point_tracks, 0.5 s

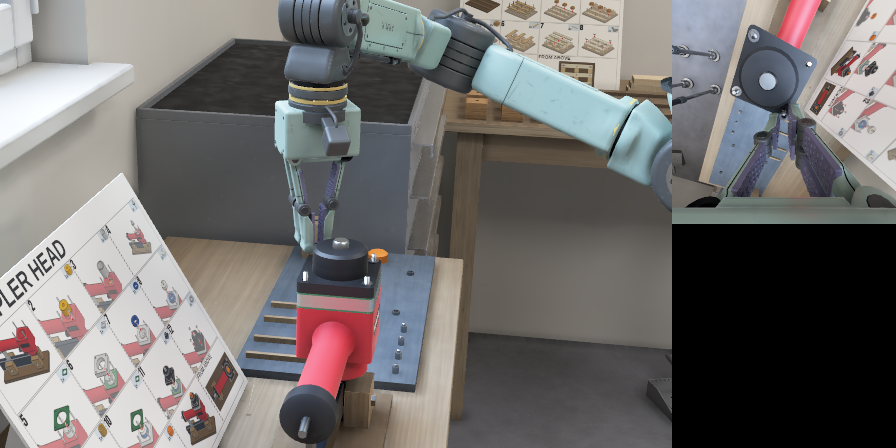R -24 9 1193, -3 94 34, -96 7 -28, 10. Base. Camera 628, 3 -94 -34
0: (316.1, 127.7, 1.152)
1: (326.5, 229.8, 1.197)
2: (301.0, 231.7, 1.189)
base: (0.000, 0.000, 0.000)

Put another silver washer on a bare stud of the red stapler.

0: (315.4, 136.1, 1.154)
1: (323.9, 237.7, 1.199)
2: (302.2, 239.4, 1.192)
